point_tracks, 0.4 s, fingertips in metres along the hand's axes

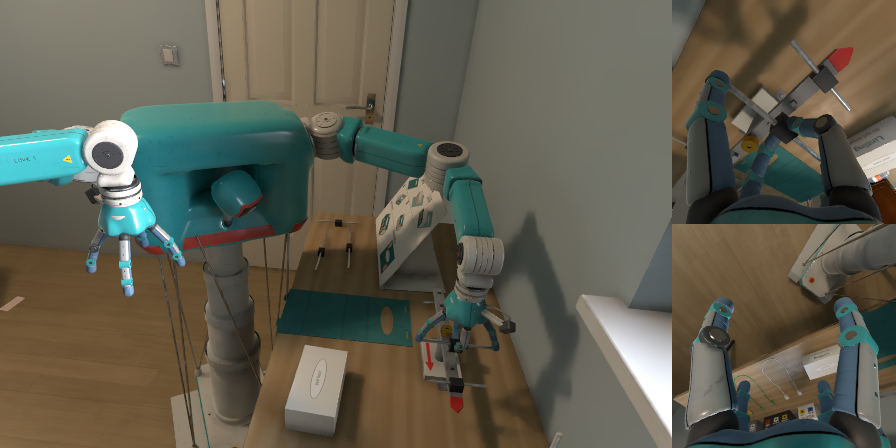R -349 70 764, -5 87 49, 98 -6 20, 126, tips 0 -73 123, 72 0 123, 0 72 123, -72 0 123. L 248 242 893, -5 87 49, -11 49 -87, 13, tips 0 13 122, 76 0 121, 0 -13 123, -77 0 121. Base. Camera 780, 5 -87 -49
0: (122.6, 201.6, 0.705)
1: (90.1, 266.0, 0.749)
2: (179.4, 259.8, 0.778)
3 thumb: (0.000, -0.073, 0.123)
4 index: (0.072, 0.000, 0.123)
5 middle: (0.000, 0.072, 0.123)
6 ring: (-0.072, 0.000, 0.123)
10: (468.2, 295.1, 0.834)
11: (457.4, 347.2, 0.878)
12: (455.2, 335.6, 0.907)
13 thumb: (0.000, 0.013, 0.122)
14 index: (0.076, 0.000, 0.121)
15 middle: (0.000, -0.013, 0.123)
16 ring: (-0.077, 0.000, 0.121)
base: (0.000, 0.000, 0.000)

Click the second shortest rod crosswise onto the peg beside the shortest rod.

0: (122.7, 201.5, 0.705)
1: (90.3, 265.9, 0.750)
2: (179.5, 259.7, 0.778)
10: (464.7, 307.0, 0.829)
11: (453.8, 356.5, 0.879)
12: (452.5, 349.2, 0.896)
13 thumb: (0.000, -0.016, 0.099)
14 index: (0.075, 0.000, 0.122)
15 middle: (0.000, 0.027, 0.080)
16 ring: (-0.075, 0.000, 0.122)
